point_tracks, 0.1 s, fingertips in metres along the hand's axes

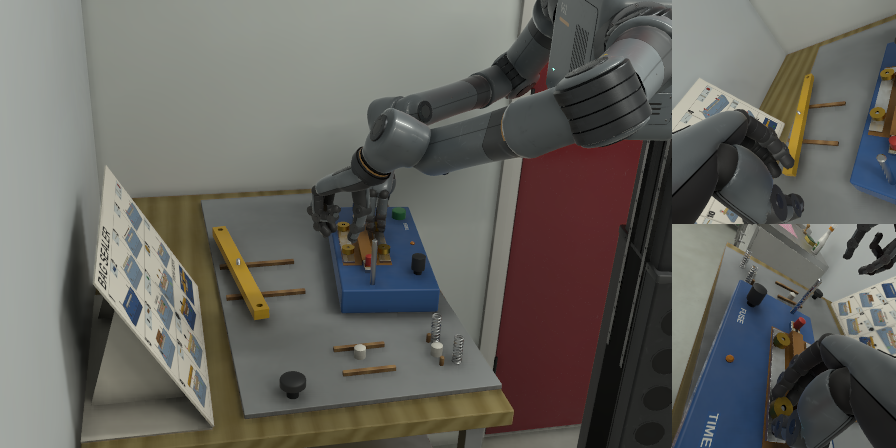R 89 -4 1735, -3 90 44, -29 41 -86, 16, tips 10 29 123, 25 60 124, 6 64 125, -14 43 56. L 8 10 1427, -3 90 44, 84 26 -48, 28, tips 17 -24 124, 26 -69 124, 6 -69 124, -13 -40 67. Base. Camera 840, 3 -90 -44
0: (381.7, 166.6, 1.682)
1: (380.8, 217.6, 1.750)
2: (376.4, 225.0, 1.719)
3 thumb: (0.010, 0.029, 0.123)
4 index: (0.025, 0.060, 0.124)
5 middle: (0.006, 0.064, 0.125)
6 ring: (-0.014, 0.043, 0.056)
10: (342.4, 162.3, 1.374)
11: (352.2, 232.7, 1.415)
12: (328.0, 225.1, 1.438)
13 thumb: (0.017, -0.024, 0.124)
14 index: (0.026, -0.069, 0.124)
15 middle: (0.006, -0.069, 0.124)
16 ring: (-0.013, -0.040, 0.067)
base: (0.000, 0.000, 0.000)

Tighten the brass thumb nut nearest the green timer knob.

0: (380.4, 163.9, 1.681)
1: (378.1, 214.9, 1.750)
2: (375.8, 222.6, 1.717)
3 thumb: (0.010, 0.028, 0.122)
4 index: (0.025, 0.060, 0.123)
5 middle: (0.006, 0.064, 0.124)
6 ring: (-0.013, 0.043, 0.056)
10: (342.7, 162.0, 1.374)
11: (352.4, 232.5, 1.415)
12: (328.3, 224.9, 1.438)
13 thumb: (0.016, -0.024, 0.124)
14 index: (0.025, -0.069, 0.125)
16 ring: (-0.013, -0.040, 0.066)
